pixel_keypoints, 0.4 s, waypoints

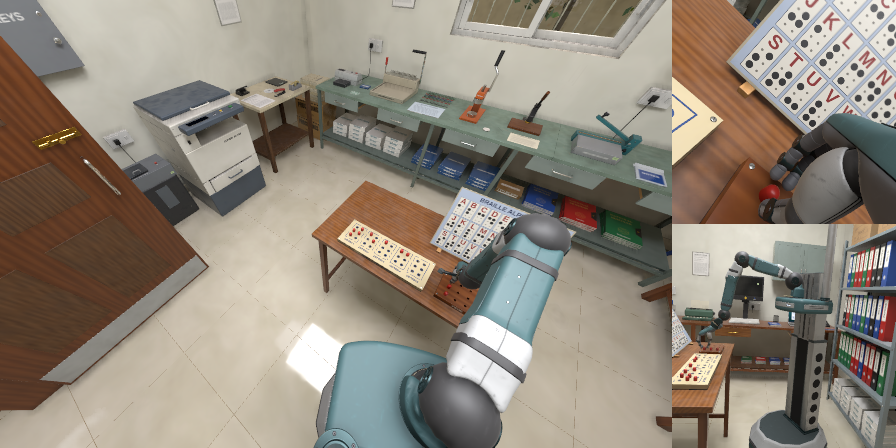R 516 237 984, 0 63 78, 62 -61 49, 20, tips 15 29 124, 22 64 125, 4 65 125. Base. Camera 962, 0 -63 -78

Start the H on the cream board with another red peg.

R627561507614583511616577502t500508500i500491500m500491500 B500500500
